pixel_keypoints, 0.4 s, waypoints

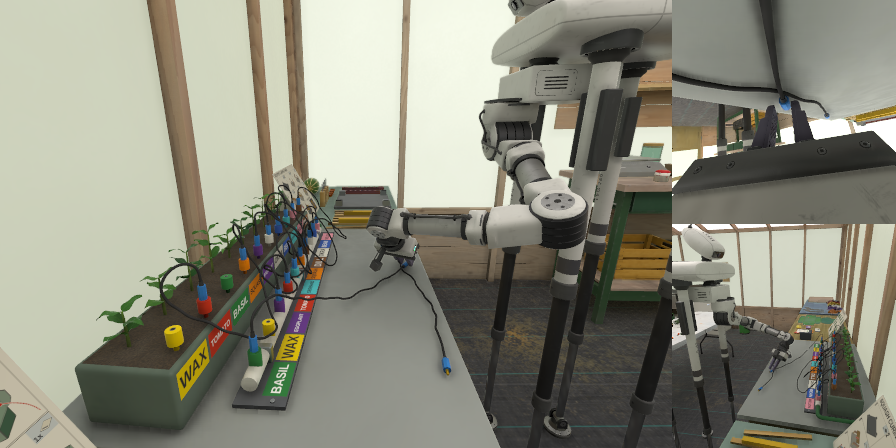R 208 110 986, 42 51 75, -82 -14 56, 21. Base. Camera 413, -2 -96 -28

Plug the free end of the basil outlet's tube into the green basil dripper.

R560527494
